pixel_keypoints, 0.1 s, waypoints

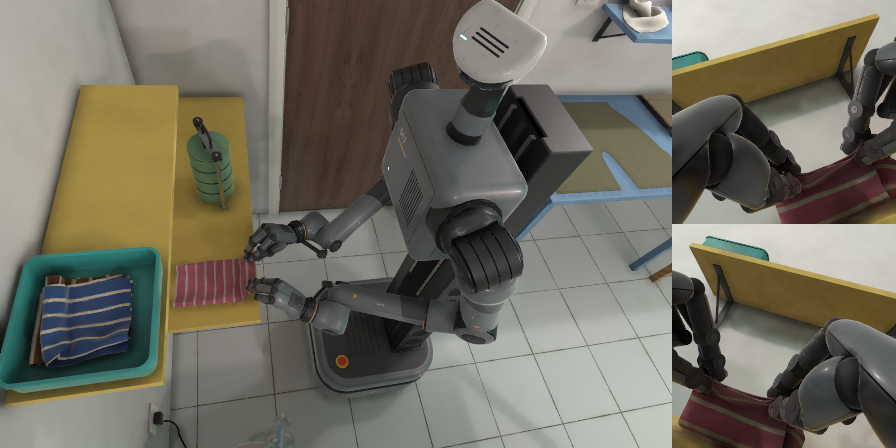R -221 88 1082, -76 63 -15, -24 -49 -84, 0, tips 15 38 124, 24 51 125, 6 49 125, -14 43 56. L -208 155 1040, -93 -12 34, 24 49 84, 0, tips 16 -37 124, 24 -50 125, 6 -49 125, -14 -43 56. Base. Camera 1026, 14 -56 -82

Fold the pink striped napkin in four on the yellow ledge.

R447501484415549494409542488t506533484i498481491m500486492r500499501 L455598481416590492411585486t505467484i498518491m500515491r500501501 B500500500
